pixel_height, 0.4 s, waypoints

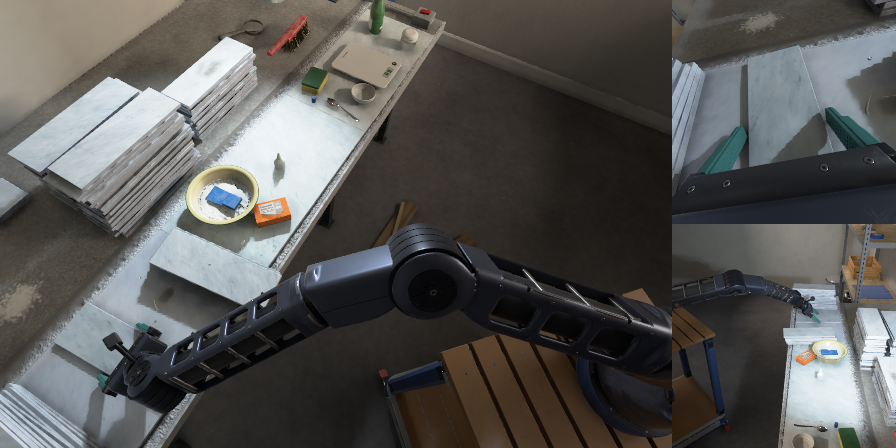R -413 853 118, -67 67 32, 43 0 90, 110. Camera 880, 6 88 47, 100 -7 0

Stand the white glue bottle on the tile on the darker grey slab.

R117340084500502500500
